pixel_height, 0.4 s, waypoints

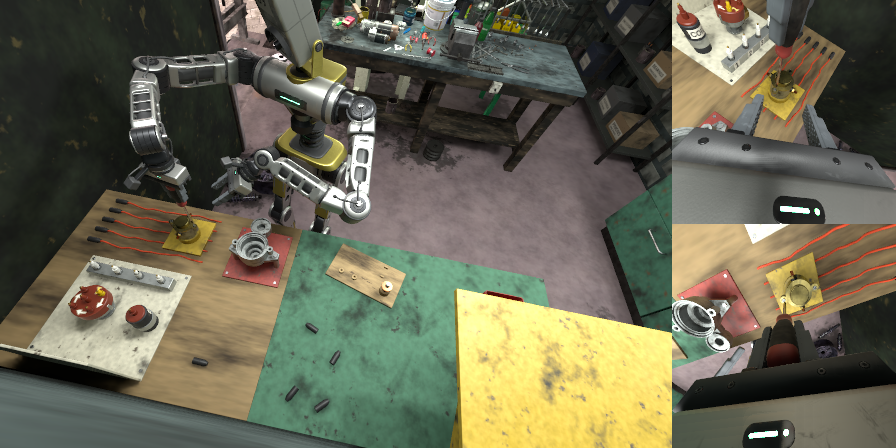R -394 745 565, 0 100 0, -94 0 33, 29. L -299 780 605, -77 61 -19, -24 0 97, 56. Base. Camera 996, 7 83 55, 100 -9 0

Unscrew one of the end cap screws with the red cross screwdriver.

R177195248500500500490 L216193216 B500500500
